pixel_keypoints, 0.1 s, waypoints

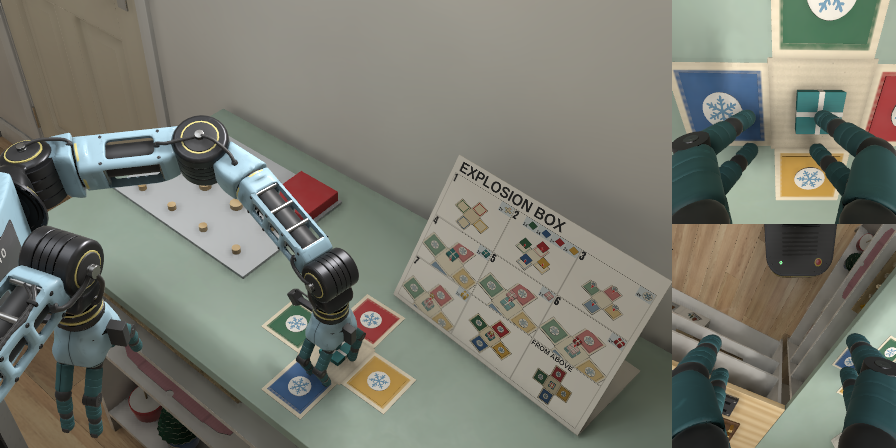R -300 202 995, 0 73 68, 19 -67 72, 112, tips 19 -66 131, 19 66 131, -19 66 131, -19 -66 131. L -8 240 1348, 0 73 68, 65 -52 55, 53, tips 19 35 131, 19 -34 131, -19 -34 131, -19 34 131. Base. Camera 1121, 0 -73 -68

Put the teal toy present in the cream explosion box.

R248642500 L493619490506669490481705492t500496500i500503500m500503500r500497500 B500500500
